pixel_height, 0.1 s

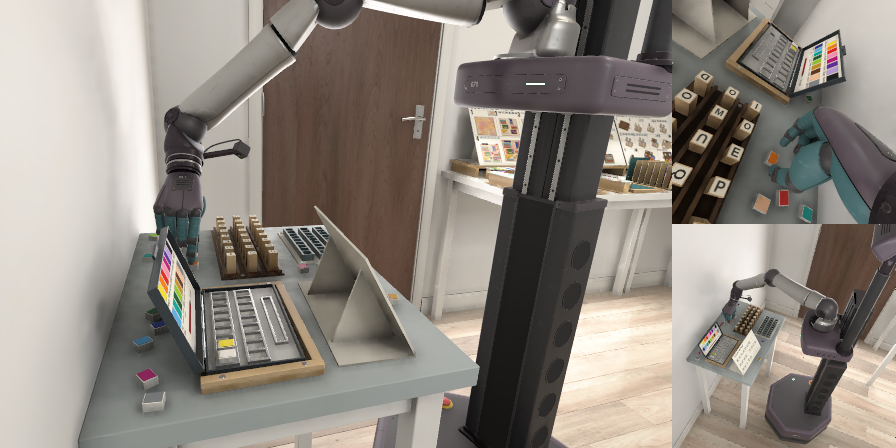R -237 267 701, 0 100 0, 22 0 -98, 16, tips 15 25 124, 15 69 126, 6 44 74, -10 41 66, -22 39 59. Base. Camera 300, 2 28 96, 100 -5 0

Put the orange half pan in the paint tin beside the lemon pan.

R192252031500500500501t500500500i500500500m500500500r500500500l500500500 B500500500
